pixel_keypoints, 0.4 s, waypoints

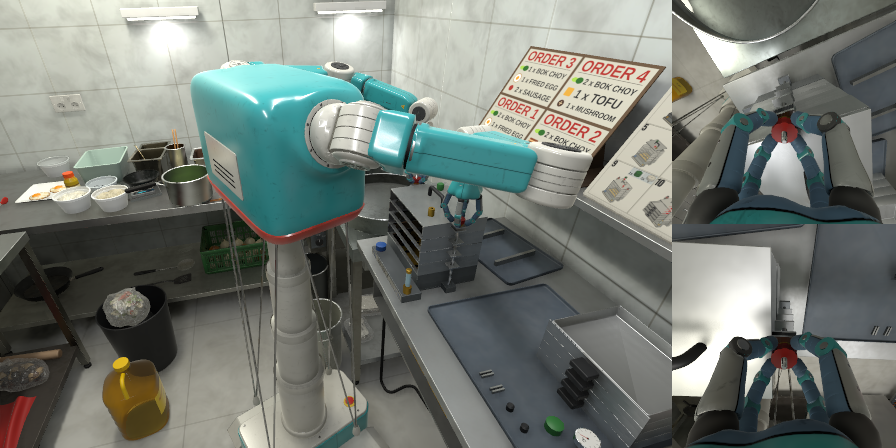R 325 -12 988, 2 85 52, -48 47 -74, 25, tips 0 -18 124, 19 0 124, 0 20 124, -20 0 123. L 259 -147 1212, 1 86 51, 79 -32 52, 25, tips 0 19 124, 19 0 124, 0 -19 123, -19 0 123. Base. Camera 746, -2 -86 -52

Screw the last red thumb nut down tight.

R629429500625490488619494511t500526483i466500474m500466475r533500476 L583377499585430491573431507t500493496i488500495m500511494r512500495 B500500500
